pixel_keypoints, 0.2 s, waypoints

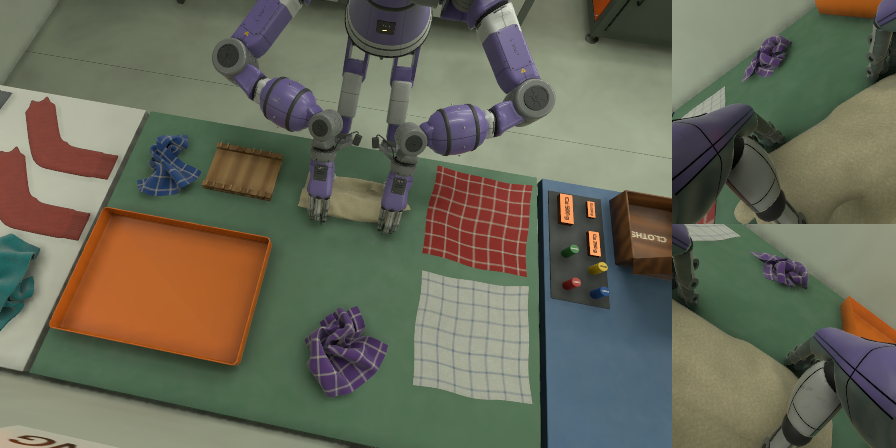R -28 -68 1060, 1 40 92, -19 90 -39, 96, tips 15 -15 122, 21 105 125, 4 107 125, -12 106 122. L 136 -39 1051, -6 39 92, 18 -90 39, 96, tips 15 16 122, 21 -101 126, 4 -107 125, -13 -105 121. Base. Camera 971, 2 -38 -93

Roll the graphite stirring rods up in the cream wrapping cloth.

R488429501t500504501i500500500m500499500r500500500 L556447501t500496502i500496498m500501500r500500500 B500500500
